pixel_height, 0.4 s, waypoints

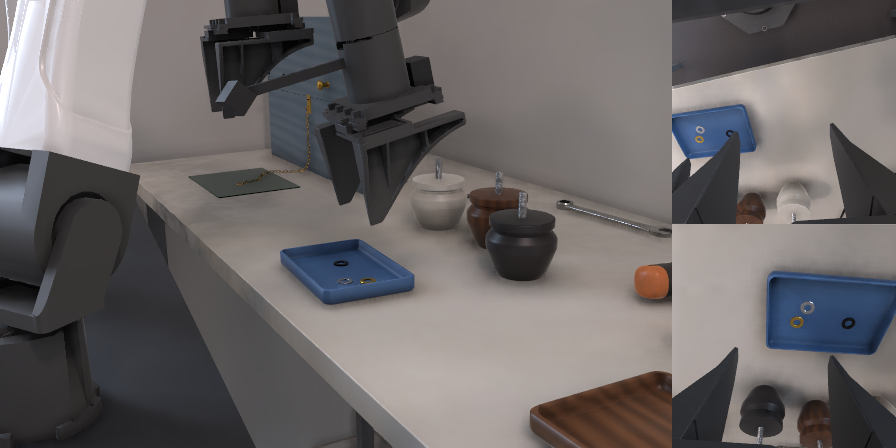R 15 177 700, 20 98 8, -35 0 94, 75. L -128 102 854, 5 100 -1, -31 3 95, 75. Camera 268, -1 27 96, 100 3 0

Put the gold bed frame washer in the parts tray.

done
